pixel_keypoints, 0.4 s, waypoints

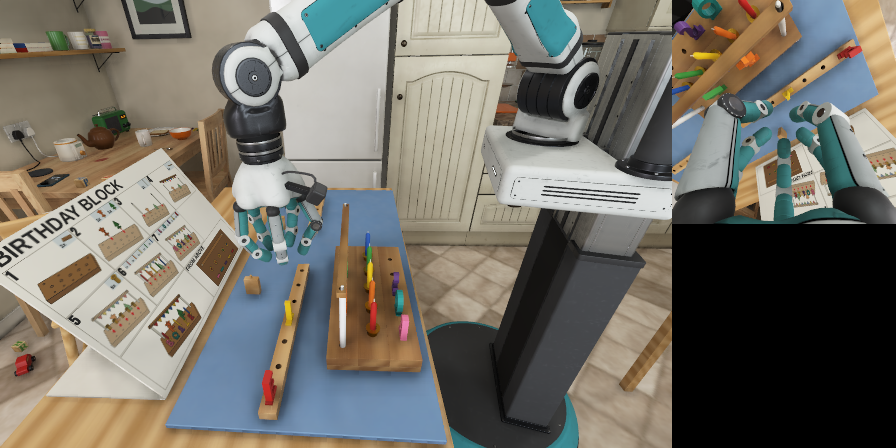R -89 37 507, 8 86 50, -99 3 10, 39, tips 0 -35 147, 23 -7 147, 14 19 147, -14 20 147, -23 -8 147. Base. Camera 473, -2 -86 -51

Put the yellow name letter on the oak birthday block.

R434488560457580555436581550t500514496i485504493m491488493r509487493l515505493
